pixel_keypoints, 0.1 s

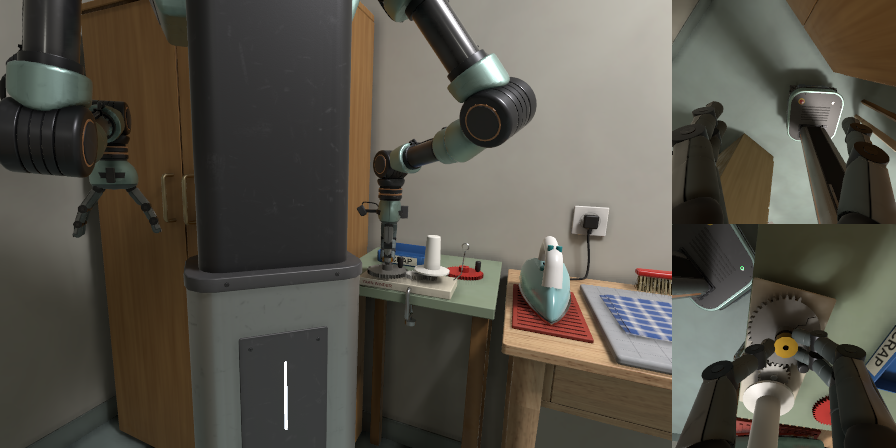R 133 83 958, -2 99 17, 16 -17 97, 17, tips 0 -17 145, 12 17 146, -12 17 147. L -478 9 815, -2 99 17, 94 -4 34, 126, tips 0 75 145, 12 -74 147, -12 -74 147. Base. Camera 315, 2 -98 -17

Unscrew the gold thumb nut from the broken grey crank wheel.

R552478501552548509548545493t500516493i500489496m500488496 L279423500320502500245507500 B500500500
